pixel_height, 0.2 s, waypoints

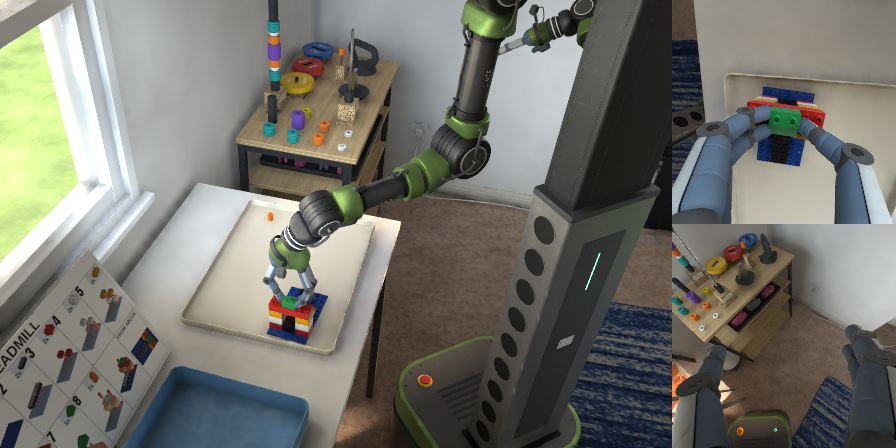R 554 805 1821, -33 69 65, 89 0 45, 126, tips 0 -75 146, 12 74 147, -12 74 147. L -64 1057 1035, 2 98 -18, -96 7 26, 25, tips 0 21 145, 12 -20 147, -12 -21 146. Base. Camera 1166, 2 63 78, 100 -4 0

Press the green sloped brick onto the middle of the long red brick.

R514049362500500500500 L290298104500500499486t500476490i500524490m500522491 B500500500
